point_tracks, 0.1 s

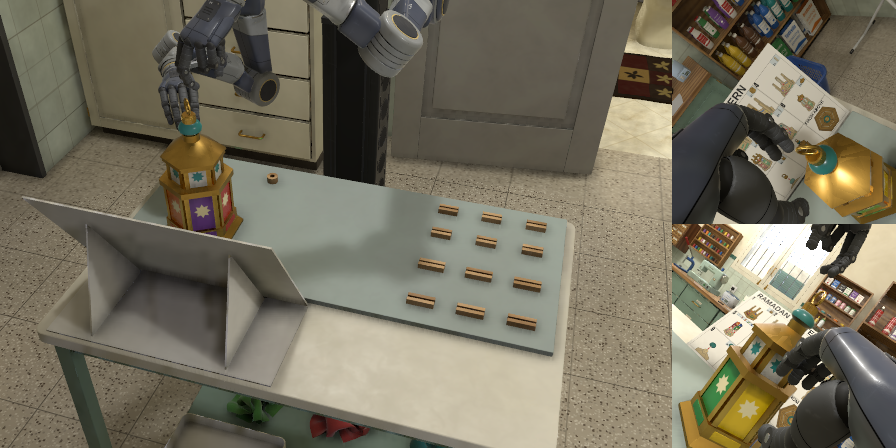R -294 -197 1536, 17 98 -8, 18 -11 -98, 49, tips 14 14 124, 21 79 126, 4 78 125, -12 80 122, -27 82 109. L -233 -265 1332, -1 78 62, 66 -47 59, 46, tips 15 -16 125, 24 -77 126, 6 -77 125, -10 -40 66, -22 -39 59. Base. Camera 1813, 1 -78 -63
0: (182.9, 70.6, 1.546)
1: (192.3, 130.9, 1.570)
2: (192.0, 122.9, 1.503)
3: (0.014, 0.014, 0.124)
4: (0.021, 0.079, 0.126)
5: (0.004, 0.078, 0.125)
6: (-0.012, 0.080, 0.122)
7: (-0.027, 0.082, 0.109)
10: (196.7, 9.7, 1.257)
11: (217.8, 67.9, 1.352)
12: (189.8, 80.8, 1.313)
13: (0.015, -0.016, 0.125)
14: (0.024, -0.077, 0.126)
15: (0.006, -0.077, 0.125)
16: (-0.010, -0.040, 0.066)
17: (-0.022, -0.039, 0.059)
base: (0.000, 0.000, 0.000)

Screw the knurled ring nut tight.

0: (181.5, 62.9, 1.554)
1: (191.0, 123.0, 1.579)
2: (190.7, 114.8, 1.511)
3: (0.015, 0.014, 0.124)
5: (0.004, 0.079, 0.125)
10: (220.2, 0.3, 1.270)
11: (238.7, 58.3, 1.366)
12: (213.2, 71.5, 1.325)
16: (-0.010, -0.041, 0.065)
17: (-0.021, -0.039, 0.059)
